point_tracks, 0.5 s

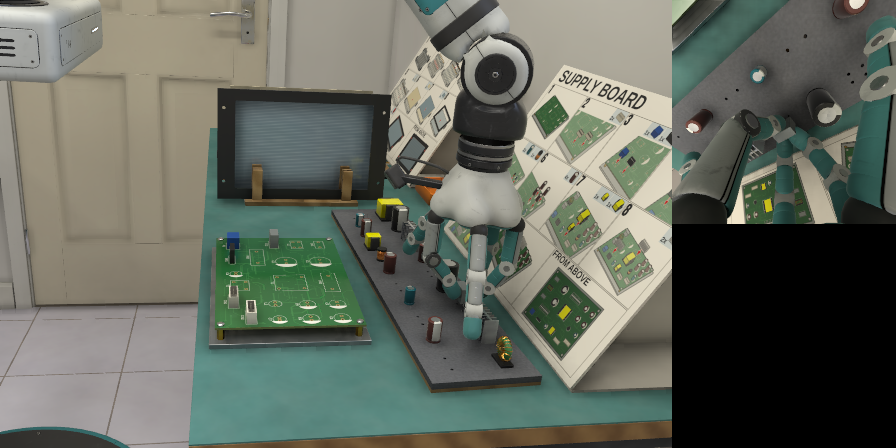R 150 74 774, -7 93 36, 98 -1 22, 8, tips 0 -11 146, 103 -34 137, 7 10 146, -6 10 146, -101 -33 139. Base. Camera 376, 7 -93 -36
0: (478.0, 189.2, 0.730)
1: (451.7, 286.7, 0.771)
2: (473.7, 285.9, 0.777)
3: (0.000, -0.011, 0.146)
4: (0.103, -0.034, 0.137)
5: (0.007, 0.010, 0.146)
6: (-0.006, 0.010, 0.146)
7: (-0.101, -0.033, 0.139)
base: (0.000, 0.000, 0.000)

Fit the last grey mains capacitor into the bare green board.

0: (429.0, 147.7, 0.756)
1: (409.0, 244.1, 0.798)
2: (424.8, 243.9, 0.802)
3: (0.000, 0.008, 0.133)
4: (0.091, -0.030, 0.144)
5: (-0.002, -0.004, 0.135)
6: (0.004, -0.005, 0.134)
7: (-0.095, -0.030, 0.143)
